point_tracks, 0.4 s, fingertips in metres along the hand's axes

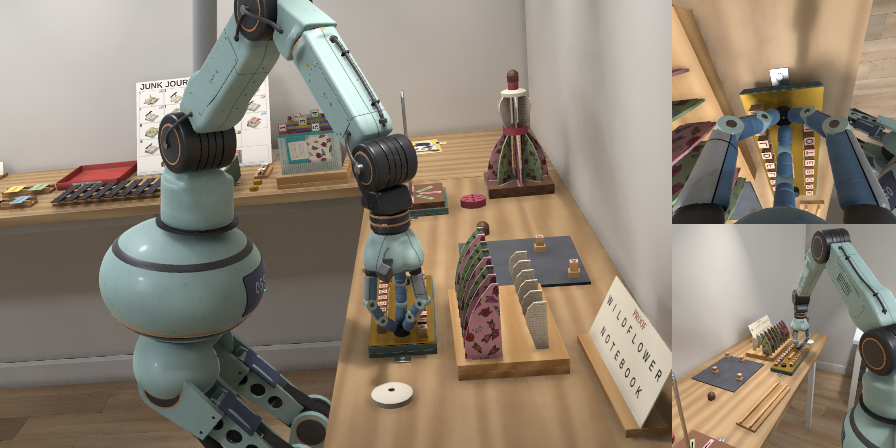R 99 147 1298, 12 94 32, -75 -13 65, 13, tips 0 -14 147, 13 6 146, -12 8 147. Base. Camera 604, -11 -94 -31
0: (391.8, 246.0, 1.260)
1: (407.8, 320.8, 1.288)
2: (390.7, 316.5, 1.309)
3 thumb: (0.000, -0.014, 0.147)
4 index: (0.013, 0.006, 0.146)
5 middle: (-0.012, 0.008, 0.147)
base: (0.000, 0.000, 0.000)

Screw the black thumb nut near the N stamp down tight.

0: (392.3, 243.6, 1.259)
1: (410.7, 317.2, 1.290)
2: (388.6, 315.6, 1.305)
3 thumb: (0.000, -0.014, 0.146)
4 index: (0.013, 0.007, 0.146)
5 middle: (-0.016, 0.007, 0.147)
